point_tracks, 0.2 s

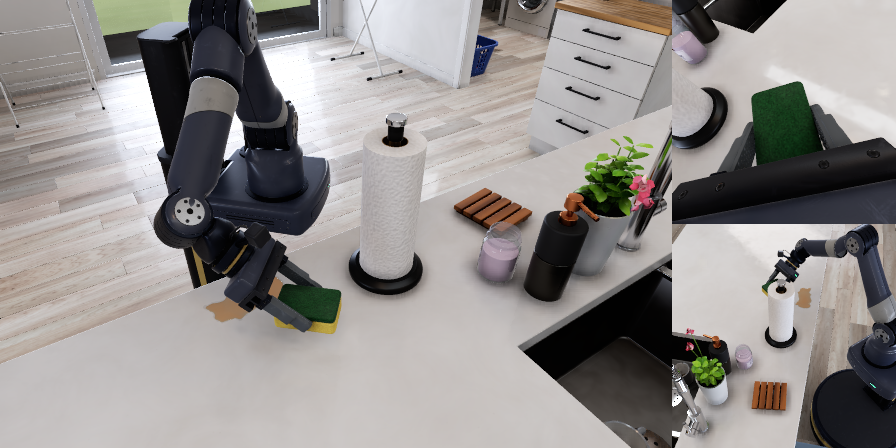R -43 124 728, 77 58 26, -18 59 -79, 65. Camera 626, -1 -80 -61
0: (242.4, 260.0, 0.697)
1: (312.7, 284.8, 0.762)
2: (300.2, 325.0, 0.695)

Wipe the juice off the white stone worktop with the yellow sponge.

0: (214.7, 249.0, 0.719)
1: (283.5, 285.0, 0.764)
2: (265.9, 313.5, 0.715)
